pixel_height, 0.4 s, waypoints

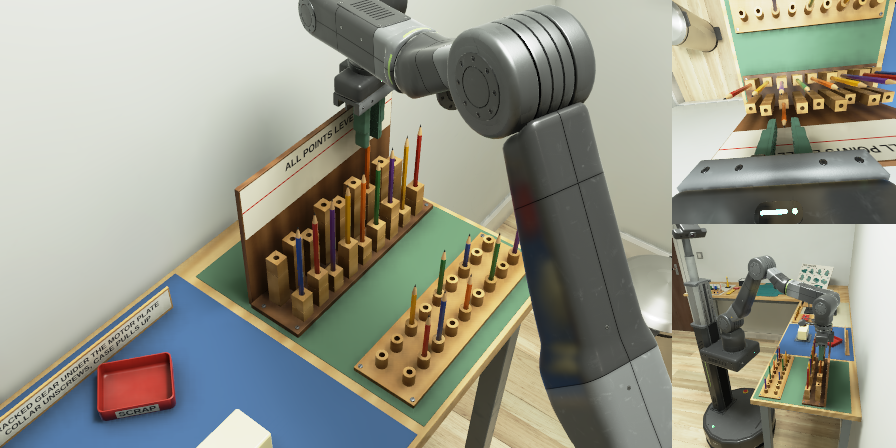R 44 706 931, 0 100 -1, -63 -1 -78, 20. Base. Camera 890, 0 69 72, 100 1 0

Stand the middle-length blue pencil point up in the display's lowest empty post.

R384127235500500500500 B500500500
